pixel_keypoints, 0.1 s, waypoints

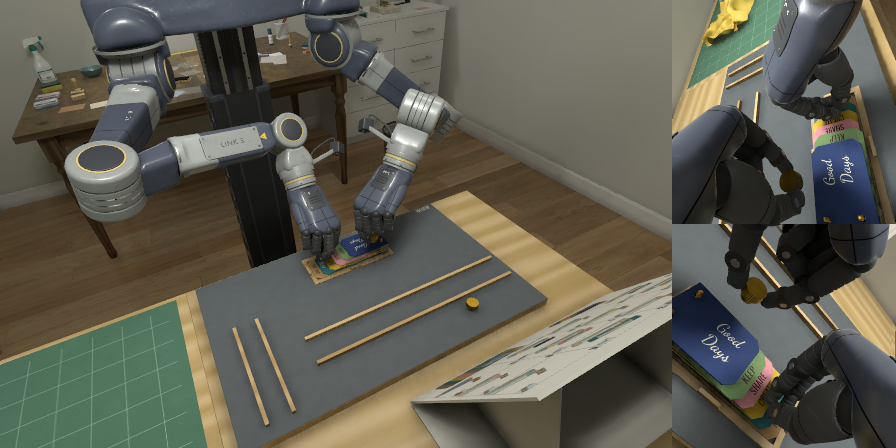R -27 56 777, -4 82 58, 56 50 -66, 0, tips 15 41 124, 23 50 125, 6 50 125, -10 41 61, -22 41 55. L 70 19 751, 6 79 61, 68 -48 55, 8, tips 15 -30 124, 15 -61 126, 7 -45 63, -10 -42 56, -22 -42 51. Base. Camera 571, -6 -79 -61

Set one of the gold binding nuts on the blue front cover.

R487471506483542506488549506t500503499i499497499m500499499r500500500l500500500 L545426543548500536541507544t501489497i501511497m500500500r500500500l501501500 B500500500
